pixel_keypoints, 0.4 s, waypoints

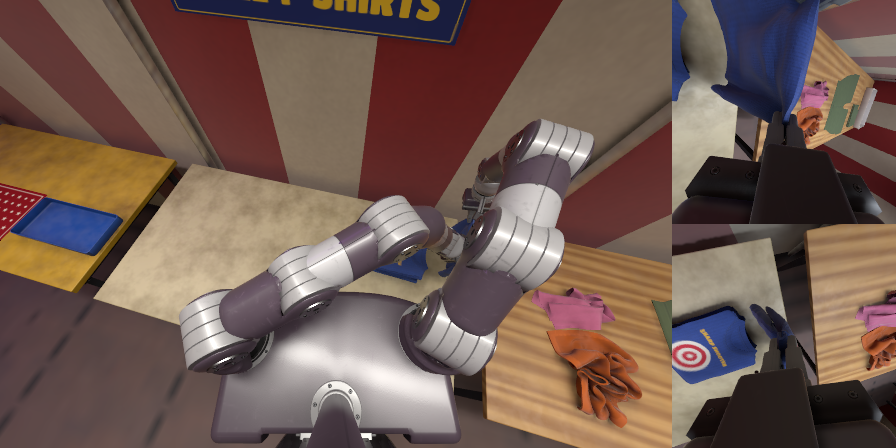R 453 -20 821, 21 53 82, 94 12 -31, 10. L 413 105 752, 70 30 65, 71 -18 -68, 8. Base. Head 0 60. Camera 967, 0 -50 -87

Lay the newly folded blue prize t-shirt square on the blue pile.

R626466560616496550622497554 L601542562620554561614554551 B500500500
